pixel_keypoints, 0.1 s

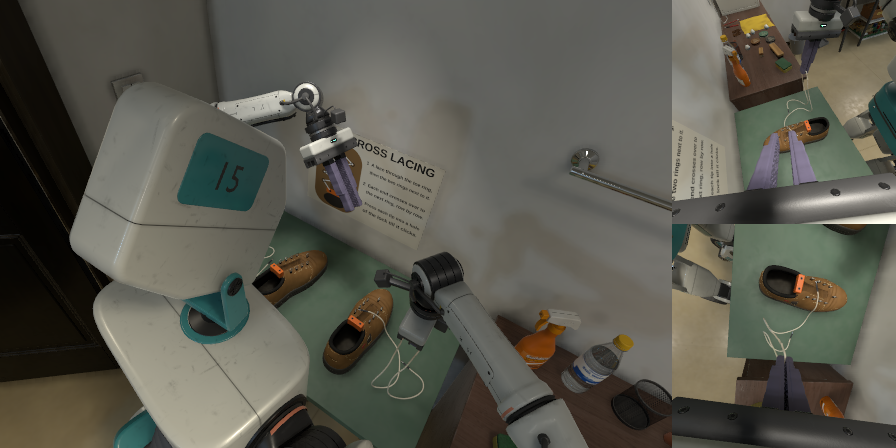R 167 239 749, 5 62 78, 55 -67 50, 2. L 39 -48 854, 39 90 22, -70 44 -56, 16. Base. Camera 924, 9 -72 -68

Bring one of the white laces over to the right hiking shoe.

R581656538570697529573689526 L496398500 B500500500
